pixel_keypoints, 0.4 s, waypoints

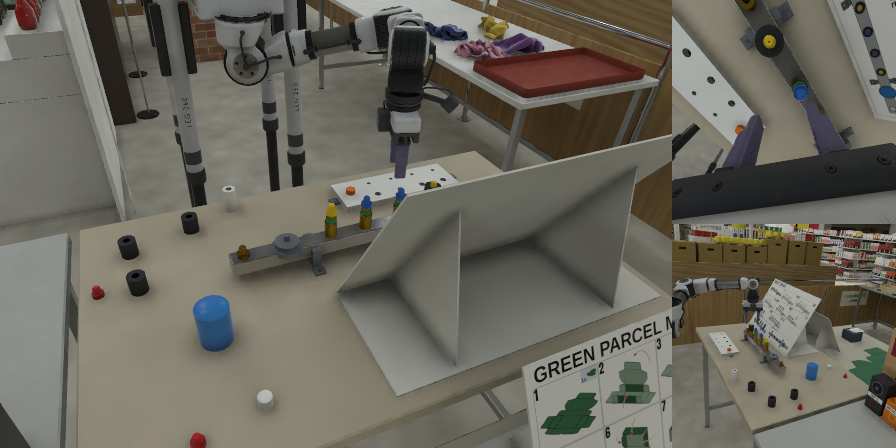R 122 -118 946, 0 80 60, 5 60 -80, 51. Base. Camera 1482, 2 -80 -60

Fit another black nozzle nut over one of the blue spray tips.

R512336508501409500519431515 B500500500
